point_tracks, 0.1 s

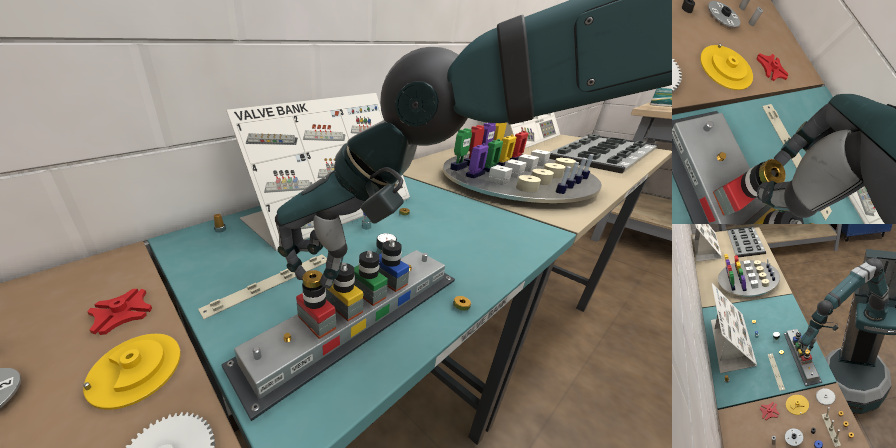R -29 62 394, 2 88 48, -91 -19 38, 11, tips 15 28 124, 15 64 125, 7 44 67. Base. Camera 360, -2 -88 -47
0: (305.1, 182.5, 0.336)
1: (322.5, 275.6, 0.388)
2: (301.0, 269.6, 0.400)
3: (0.015, 0.028, 0.124)
4: (0.015, 0.064, 0.125)
5: (0.007, 0.044, 0.067)
base: (0.000, 0.000, 0.000)

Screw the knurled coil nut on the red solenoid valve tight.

0: (304.9, 182.7, 0.336)
1: (324.3, 276.3, 0.387)
2: (299.1, 269.2, 0.401)
3: (0.014, 0.024, 0.124)
4: (0.016, 0.068, 0.125)
5: (0.007, 0.044, 0.069)
base: (0.000, 0.000, -0.001)
